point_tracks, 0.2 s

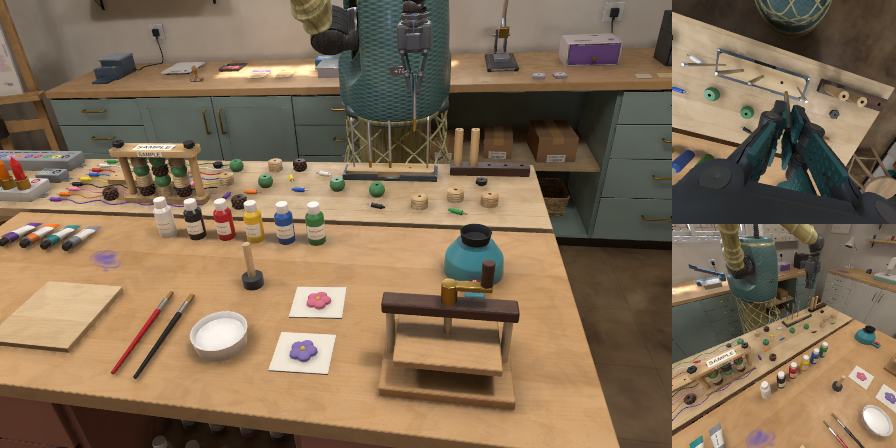R 198 -352 1275, 7 86 51, 98 4 -20, 7. Base. Camera 1467, -7 -86 -51
0: (413.5, 33.7, 1.214)
1: (407.9, 83.6, 1.278)
2: (418.7, 83.4, 1.272)
base: (0.000, 0.000, 0.000)

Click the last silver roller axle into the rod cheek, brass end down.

0: (410.4, 55.3, 1.241)
1: (406.3, 103.1, 1.304)
2: (414.2, 103.0, 1.300)
base: (0.000, 0.000, -0.001)
